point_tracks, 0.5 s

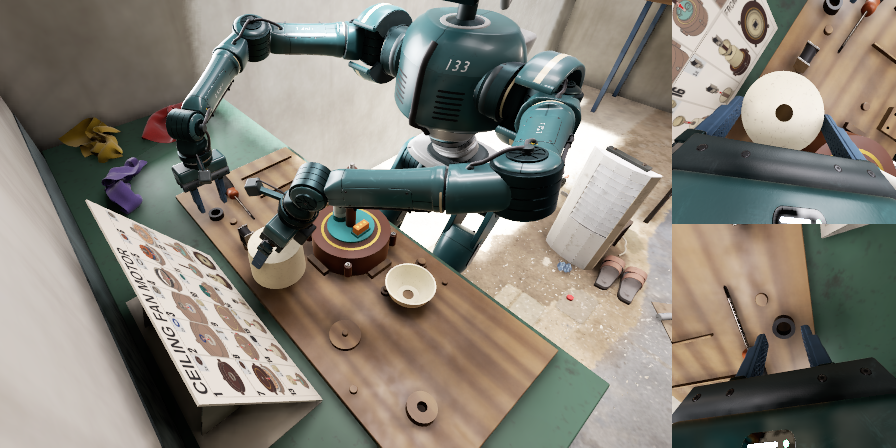R -302 -53 907, 2 71 70, -77 46 -44, 47. L -121 38 750, -40 46 79, 50 -61 61, 107. Base. Camera 1485, -1 -71 -71
0: (197.4, 160.4, 0.823)
1: (223.6, 195.4, 0.922)
2: (198.4, 207.2, 0.892)
10: (293.7, 213.2, 0.655)
11: (292.8, 222.8, 0.789)
12: (255.3, 263.3, 0.711)
base: (0.000, 0.000, 0.000)

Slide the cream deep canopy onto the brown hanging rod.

0: (197.5, 160.1, 0.823)
1: (223.7, 195.2, 0.922)
2: (198.4, 207.0, 0.892)
10: (306.0, 152.6, 0.581)
11: (302.0, 174.6, 0.713)
12: (262.8, 212.9, 0.639)
